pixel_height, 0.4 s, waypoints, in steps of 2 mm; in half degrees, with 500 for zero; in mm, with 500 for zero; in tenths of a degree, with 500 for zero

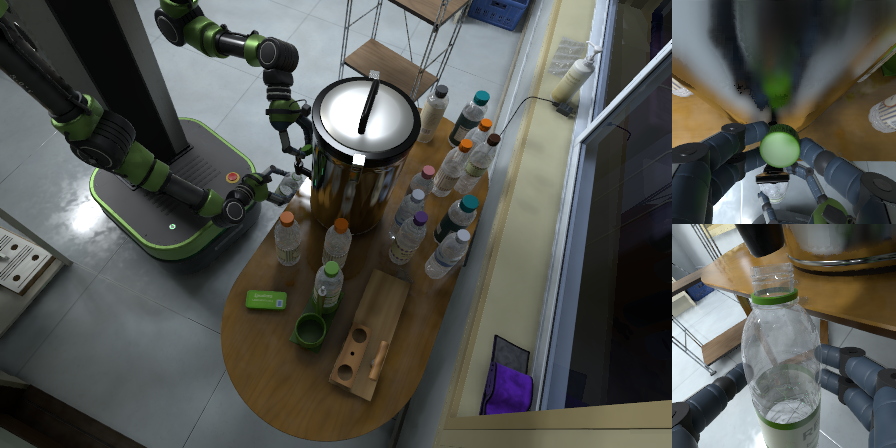R -57 1029 686, 82 41 41, 34 24 -91, 50, tips 0 -34 145, 12 33 146, -12 33 146. L -8 816 658, 49 82 -30, -52 0 -85, 21, tips 0 18 144, 12 -20 146, -12 -19 145. Base. Camera 1435, 8 88 47, 100 -9 0

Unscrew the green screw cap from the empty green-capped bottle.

R288184203498500502485t500515497i500488498m500487497 L300153296500500500486t500476489i500524490m500519492 B500500500
